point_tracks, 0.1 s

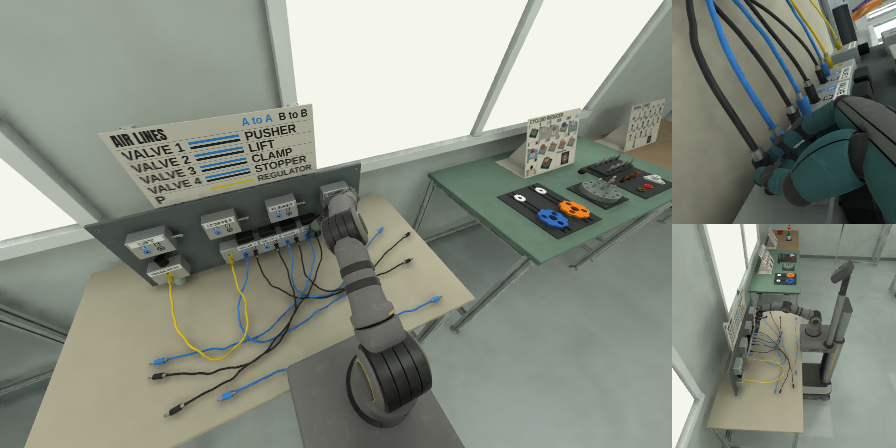R -79 41 900, -19 47 86, -89 29 -36, 6, tips 18 30 104, 18 51 106, 3 47 106. Base. Camera 759, 0 -70 -72
0: (319.2, 218.5, 0.796)
1: (318.3, 232.1, 0.904)
2: (312.2, 234.1, 0.895)
3: (0.018, 0.030, 0.104)
4: (0.018, 0.051, 0.106)
5: (0.003, 0.047, 0.106)
base: (0.000, 0.000, 0.000)

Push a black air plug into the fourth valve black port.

0: (319.1, 218.6, 0.798)
1: (318.2, 232.1, 0.907)
2: (312.1, 234.1, 0.897)
3: (0.017, 0.029, 0.104)
4: (0.018, 0.052, 0.106)
5: (0.000, 0.048, 0.106)
